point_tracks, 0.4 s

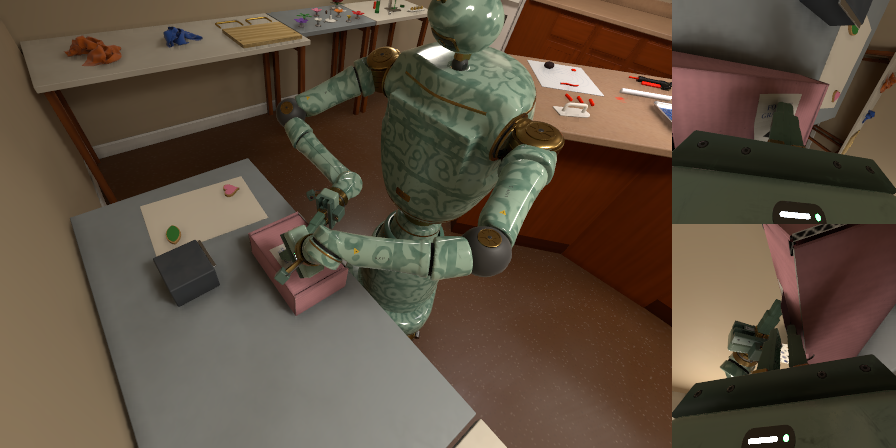R -70 24 858, -50 69 -52, 3 61 79, 11. L -127 77 808, -54 15 83, -41 -91 -10, 0. Base. Camera 755, 8 -68 -73
0: (331.4, 202.4, 0.920)
1: (308.1, 228.5, 0.845)
2: (309.2, 235.5, 0.870)
10: (306.3, 249.9, 0.708)
11: (282.5, 250.2, 0.807)
12: (285.9, 257.4, 0.809)
base: (0.000, 0.000, 0.000)

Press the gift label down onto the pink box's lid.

0: (334.4, 200.2, 0.923)
1: (311.4, 225.8, 0.847)
2: (312.4, 233.3, 0.873)
10: (306.0, 250.7, 0.711)
11: (282.5, 251.1, 0.810)
12: (285.9, 258.2, 0.812)
